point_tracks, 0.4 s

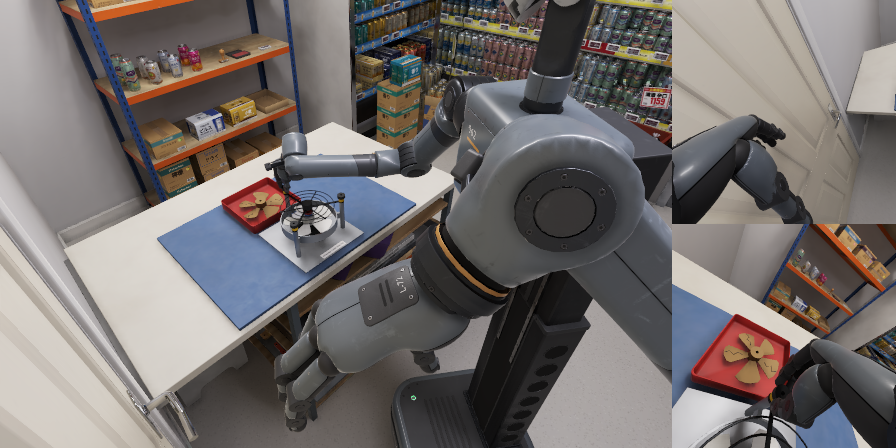R -175 -128 1367, 4 77 64, -46 -55 69, 16, tips 17 27 123, 25 60 124, 6 60 125, -13 41 58. L 24 129 357, 5 76 65, 99 -12 6, 96, tips 17 13 122, 29 -106 123, 6 -107 125, -18 -107 121. Base. Camera 946, -5 -76 -65
0: (278.7, 154.0, 1.290)
1: (285.3, 187.7, 1.354)
2: (281.4, 182.4, 1.380)
3: (0.017, 0.027, 0.123)
4: (0.025, 0.060, 0.124)
5: (0.006, 0.060, 0.125)
6: (-0.013, 0.041, 0.058)
10: (360.4, 277.9, 0.279)
11: (426.1, 359.8, 0.360)
12: (296.4, 378.6, 0.353)
13: (0.017, 0.013, 0.122)
14: (0.029, -0.106, 0.123)
15: (0.006, -0.107, 0.125)
16: (-0.018, -0.107, 0.121)
base: (0.000, 0.000, 0.000)

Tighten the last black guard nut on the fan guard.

0: (278.7, 153.9, 1.289)
1: (282.4, 186.4, 1.360)
2: (284.9, 182.8, 1.375)
3: (0.019, 0.045, 0.119)
4: (0.024, 0.052, 0.122)
5: (0.006, 0.051, 0.121)
6: (-0.013, 0.042, 0.058)
10: (360.4, 277.7, 0.279)
11: (426.1, 359.6, 0.360)
12: (296.5, 378.4, 0.353)
